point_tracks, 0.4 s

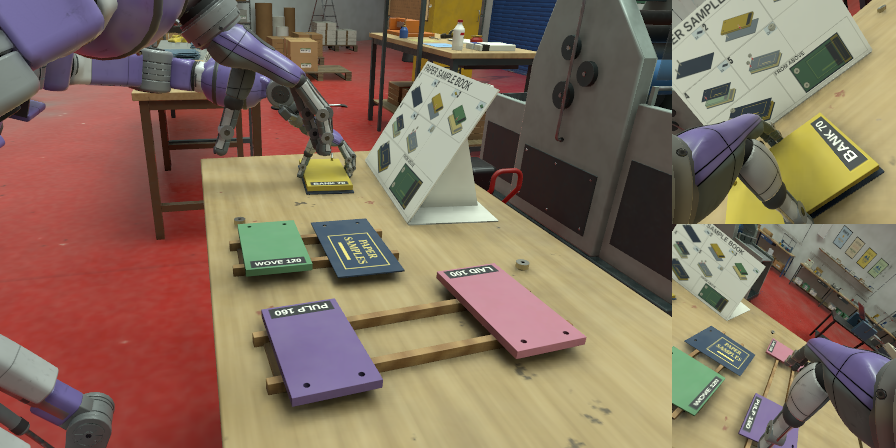R -77 -96 621, -3 91 41, 97 -7 22, 96, tips 15 -12 123, 21 106 124, 4 106 125, -13 107 122. L -22 -124 1258, -3 91 41, -99 3 -13, 96, tips 18 17 121, 22 -98 124, 4 -105 125, -14 -97 122. Base. Camera 419, 3 -91 -41
0: (267.8, 36.7, 0.572)
1: (221.0, 144.6, 0.608)
2: (317.9, 141.1, 0.633)
3: (0.015, -0.012, 0.123)
4: (0.021, 0.106, 0.124)
5: (0.004, 0.106, 0.125)
6: (-0.013, 0.107, 0.122)
10: (326.9, 123.0, 1.209)
11: (302.1, 172.4, 1.251)
12: (349.5, 171.6, 1.265)
13: (0.018, 0.017, 0.121)
14: (0.022, -0.098, 0.124)
15: (0.004, -0.105, 0.125)
16: (-0.014, -0.097, 0.122)
base: (0.000, 0.000, 0.000)

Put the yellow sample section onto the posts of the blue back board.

0: (267.5, 36.6, 0.571)
1: (220.8, 144.5, 0.608)
2: (317.7, 141.0, 0.633)
10: (326.6, 124.3, 1.211)
11: (301.9, 173.6, 1.252)
12: (349.2, 172.7, 1.267)
14: (0.022, -0.099, 0.124)
16: (-0.014, -0.098, 0.123)
